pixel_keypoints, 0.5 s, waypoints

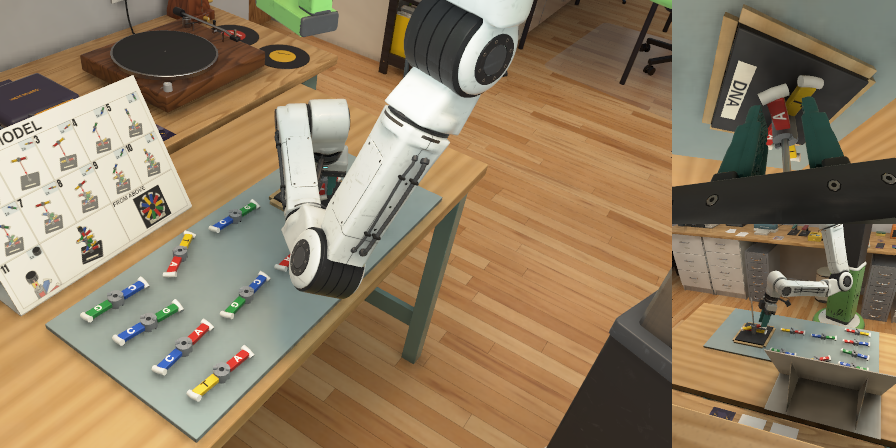R -35 -82 1383, -10 50 86, -99 -7 -8, 34. Base. Camera 1683, 10 -77 -63

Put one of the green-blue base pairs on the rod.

R407424407427482408402472418 B500500500
